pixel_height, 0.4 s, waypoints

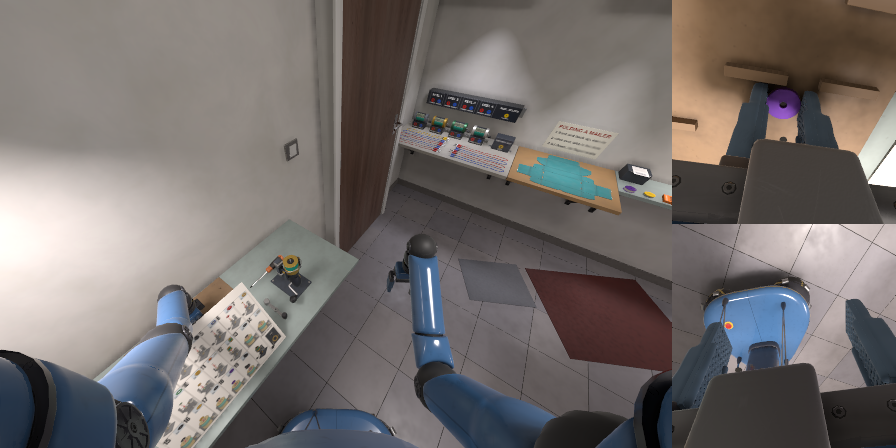R 235 728 392, 0 100 0, 100 0 -2, 94. L -539 942 356, 0 100 0, 81 0 -59, 27. Base. Camera 962, 0 72 69, 100 0 0

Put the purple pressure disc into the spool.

R403286233 L199319033500500500494 B500500500
